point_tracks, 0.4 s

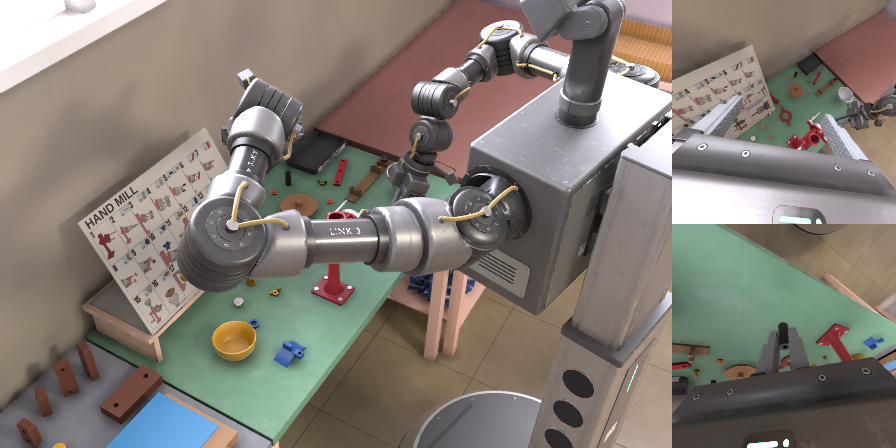R 134 -21 1758, -35 82 45, 17 53 -83, 14. L -136 -159 1396, -13 1 99, 99 -10 13, 110. Base. Camera 1908, 0 -76 -65
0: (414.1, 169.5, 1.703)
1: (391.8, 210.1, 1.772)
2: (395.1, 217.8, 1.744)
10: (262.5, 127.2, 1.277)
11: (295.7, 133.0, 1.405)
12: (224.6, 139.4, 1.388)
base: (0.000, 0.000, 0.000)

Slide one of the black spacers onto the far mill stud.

0: (410.0, 161.9, 1.727)
1: (387.8, 207.9, 1.767)
2: (388.8, 210.3, 1.748)
10: (262.7, 127.1, 1.278)
11: (295.8, 132.9, 1.405)
12: (224.8, 139.2, 1.388)
